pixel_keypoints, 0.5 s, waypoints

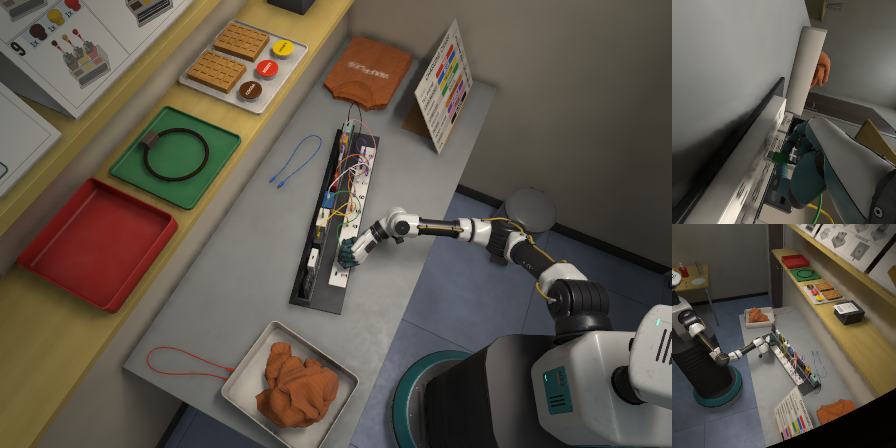R 5 93 1389, -87 4 50, -21 87 -44, 4, tips 18 33 106, 19 59 108, 6 45 62, -10 43 56, -22 42 51. Base. Camera 1352, 2 -45 -89

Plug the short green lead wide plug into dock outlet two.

R535540506501540502501546505t501509496i501490495m500500500r500500500l500500500 B500500500
